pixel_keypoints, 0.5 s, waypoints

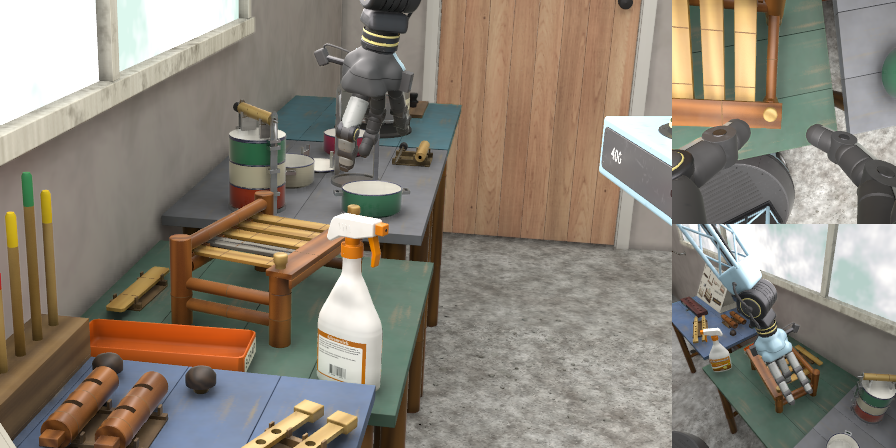R 37 -123 1746, -17 89 43, 40 -34 85, 53, tips 0 -44 176, 30 125 157, 0 32 178, -30 125 157. Camera 654, 3 -95 -31

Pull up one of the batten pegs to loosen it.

R521321510515435503520421500t500511500i500499500m500498500r500499500
